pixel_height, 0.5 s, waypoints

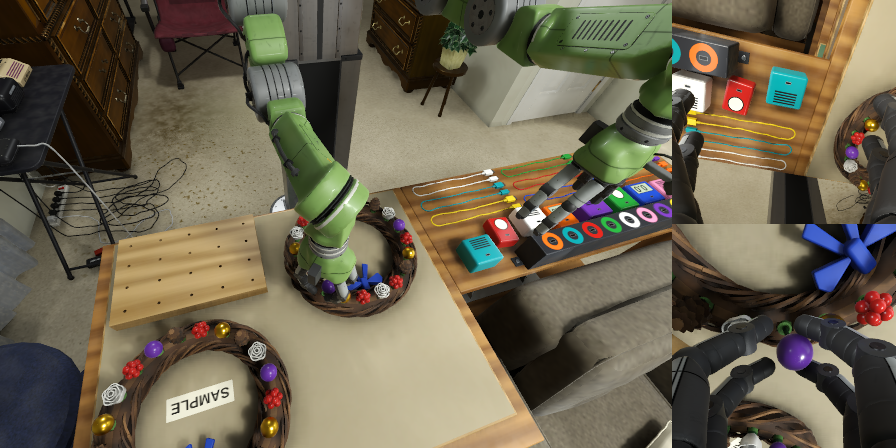R 12 539 245, 0 100 0, 89 0 -45, 15, tips 19 -15 147, 18 16 147, -18 16 147, -18 -15 147. L 406 370 325, 0 100 0, -88 0 -48, 126, tips 18 74 147, 18 -74 147, -18 -74 147, -18 74 147. Base. Camera 627, 5 81 59, 100 -6 0

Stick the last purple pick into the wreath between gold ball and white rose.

R323285120500500500486t500509500i500493500m500493500r500507500 B500500500
